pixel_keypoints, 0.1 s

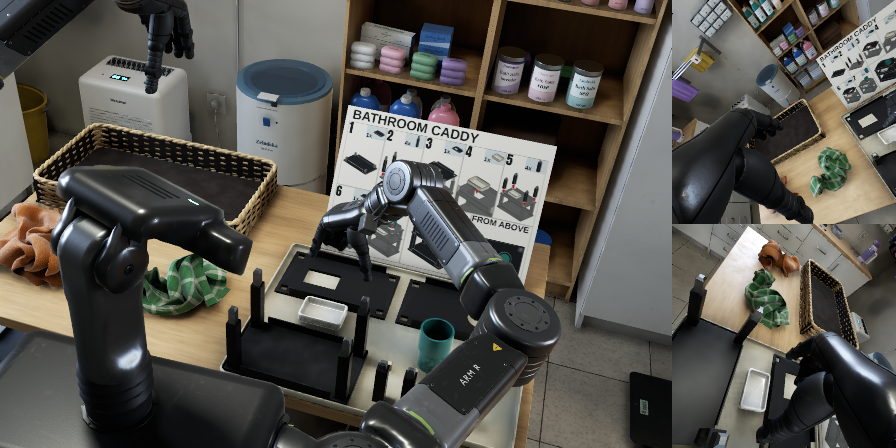R 6 66 1307, -8 80 59, -85 -36 38, 64, tips 15 -7 124, 15 100 125, 7 43 74, -10 40 66, -21 40 59. L -232 -218 1064, -6 80 60, -23 57 -79, 96, tips 15 12 123, 21 -106 124, 4 -106 125, -13 -107 122, -28 -104 102. Base. Camera 996, 6 -80 -59

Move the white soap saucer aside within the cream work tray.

R503470508520566512478546504t500500500i500500500m500500499r500500500l500500500 L327142500316291500349241500 B500500500
